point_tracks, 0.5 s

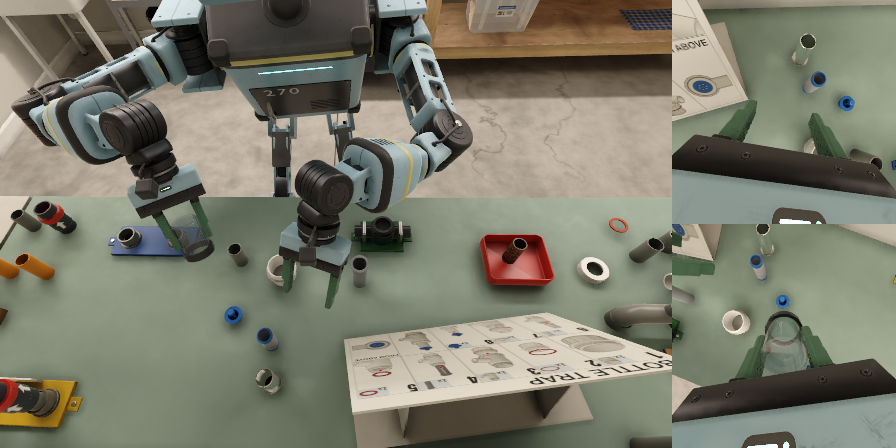R -267 23 654, 22 84 50, -86 41 -30, 48. L -50 125 643, -15 87 46, -93 -29 24, 73. Base. Camera 738, -5 -53 -85
0: (160.0, 176.7, 0.594)
1: (208.4, 227.6, 0.664)
2: (172.2, 243.1, 0.643)
10: (315.8, 235.1, 0.588)
11: (284.7, 283.1, 0.655)
12: (331.2, 300.3, 0.632)
base: (0.000, 0.000, 0.000)

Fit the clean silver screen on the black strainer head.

0: (160.3, 175.7, 0.593)
1: (205.8, 228.0, 0.662)
2: (175.4, 240.9, 0.645)
10: (316.3, 234.3, 0.588)
11: (285.0, 282.4, 0.654)
12: (331.6, 299.7, 0.632)
base: (0.024, -0.037, -0.060)
